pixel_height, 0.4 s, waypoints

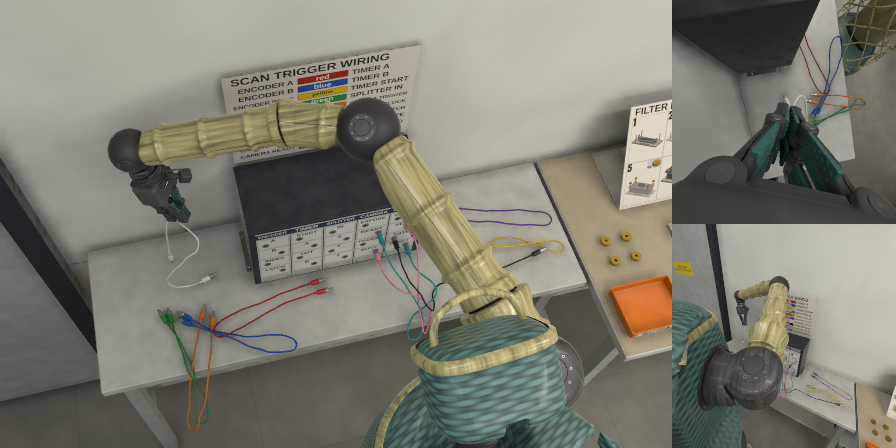R -310 1444 836, 25 97 -6, -23 0 -97, 2. Base. Camera 1729, 3 87 49, 100 -3 0

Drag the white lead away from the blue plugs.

R148262154501500501498 B500500500
